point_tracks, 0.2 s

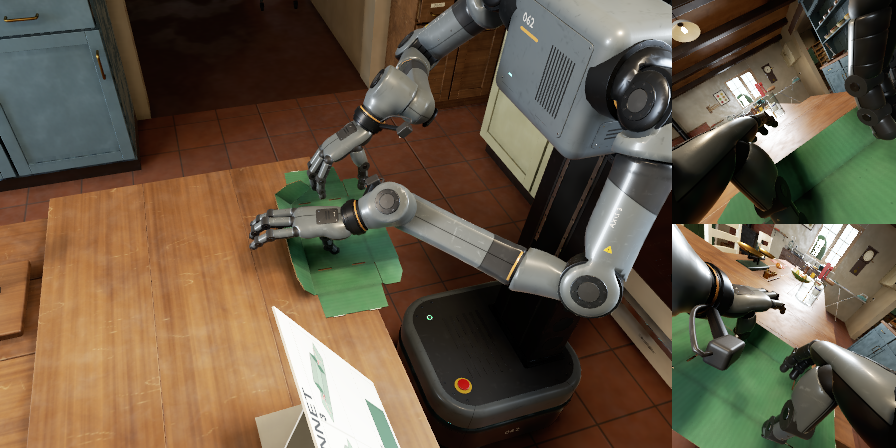R 11 -77 1128, 0 79 61, -96 17 -21, 70, tips 17 4 124, 28 90 125, 6 90 124, -16 90 121. L -83 39 1056, -46 57 68, 89 24 39, 96, tips 17 37 106, 32 -129 106, 6 -131 108, -20 -130 104. Base. Camera 799, 3 -72 -70
0: (340.4, 133.9, 1.054)
1: (361.0, 182.3, 1.137)
2: (319.4, 189.1, 1.118)
3: (0.017, 0.004, 0.124)
4: (0.028, 0.090, 0.125)
5: (0.006, 0.090, 0.124)
6: (-0.016, 0.090, 0.121)
10: (319.0, 205.9, 0.974)
11: (318.9, 249.5, 1.079)
12: (263.7, 236.0, 1.033)
13: (0.017, 0.037, 0.106)
14: (0.032, -0.129, 0.106)
15: (0.006, -0.131, 0.108)
16: (-0.020, -0.130, 0.104)
base: (0.000, 0.000, 0.000)

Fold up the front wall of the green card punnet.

0: (353.9, 132.1, 1.058)
1: (365.0, 184.3, 1.139)
2: (324.5, 186.6, 1.109)
4: (0.027, 0.090, 0.125)
10: (320.4, 211.6, 0.981)
11: (317.8, 254.7, 1.085)
12: (263.7, 240.4, 1.036)
13: (0.015, 0.035, 0.107)
15: (0.006, -0.130, 0.108)
16: (-0.021, -0.131, 0.104)
